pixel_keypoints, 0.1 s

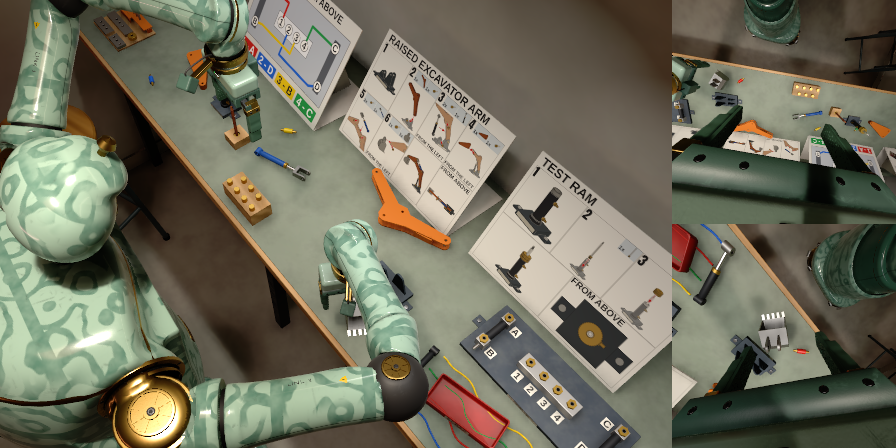R 26 149 1242, 1 55 84, -98 15 -9, 84. L -175 -197 1116, 0 54 84, -56 -69 45, 110. Base. Camera 1267, 0 -54 -84

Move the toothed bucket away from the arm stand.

R513566500 L392258500 B517515482
